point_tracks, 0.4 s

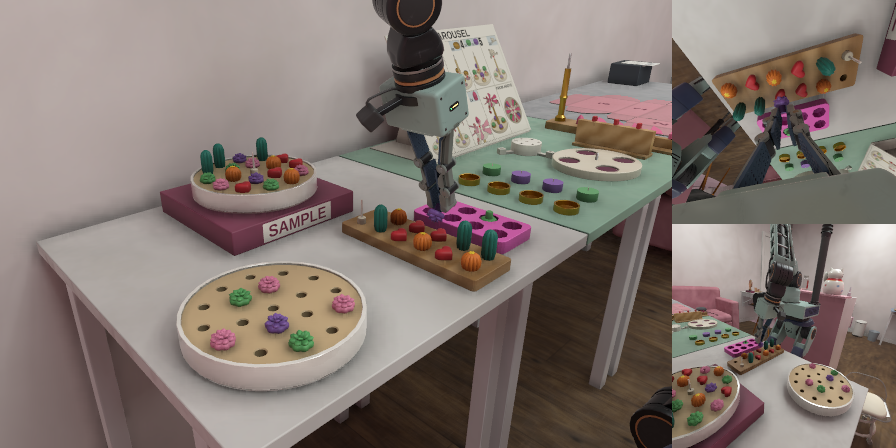R 152 -42 780, 26 77 59, -67 -30 68, 11. Camera 377, -2 -91 -41
0: (426.6, 121.7, 0.710)
1: (448.0, 196.9, 0.770)
2: (431.0, 191.4, 0.791)

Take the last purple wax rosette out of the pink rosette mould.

0: (443.2, 127.4, 0.702)
1: (439.3, 216.8, 0.733)
2: (423.0, 211.1, 0.752)
